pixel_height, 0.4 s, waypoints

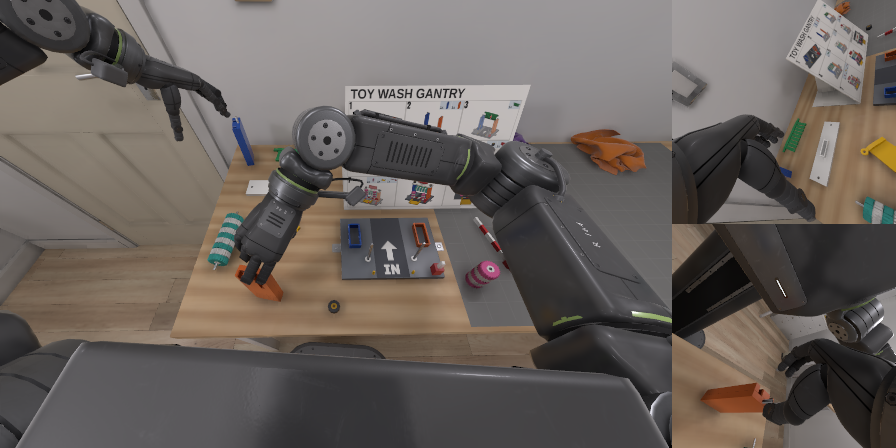R -108 323 146, -40 91 4, -32 -10 -94, 44, tips 13 11 104, 20 67 105, 5 68 105, -8 34 55, -18 33 50. L -252 249 393, 0 100 0, -62 0 -79, 81, tips 13 10 103, 18 -89 104, 3 -90 105, -11 -90 102, -24 -88 86. Base. Head 3 56. Camera 514, 0 83 55, 100 0 0

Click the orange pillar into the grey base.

R253266173512486500501t500500500i499500500m500500500r500500500l500500500 L202122265
